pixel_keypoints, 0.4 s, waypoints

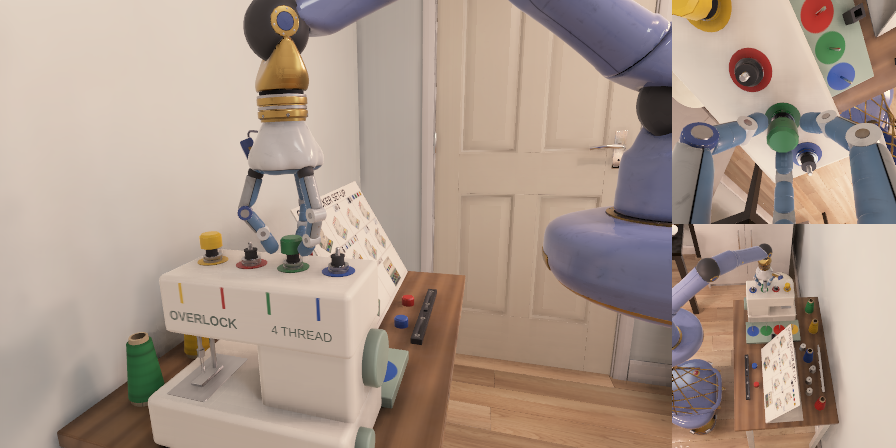R -56 21 528, 4 97 23, 98 -9 17, 35, tips 0 -25 146, 22 13 146, -22 13 146. Base. Camera 414, -4 -97 -23

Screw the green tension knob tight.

R449383500438525505472522495t500507500i495497500m507496500
